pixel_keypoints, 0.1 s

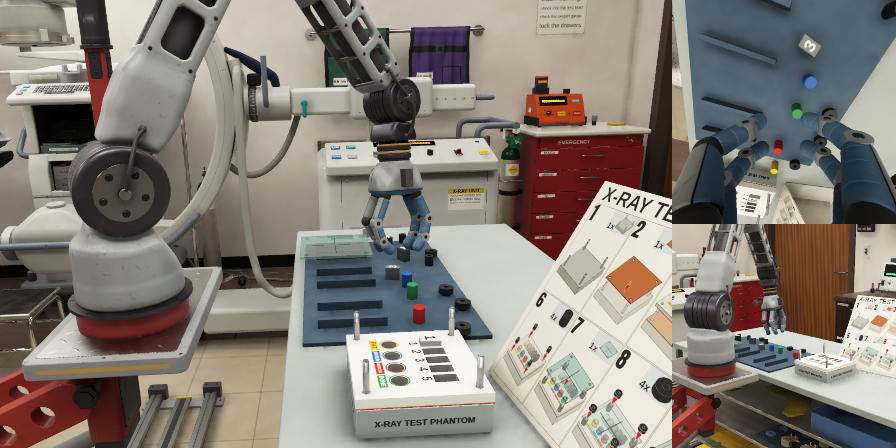R 112 35 978, 6 99 11, 93 -10 35, 37, tips 18 -26 147, 18 27 147, -18 27 147, -18 -26 147. Base. Camera 405, -3 -96 -26

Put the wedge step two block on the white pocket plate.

R550423571544518567566513568i500500500m500500500r500500500 B500500500
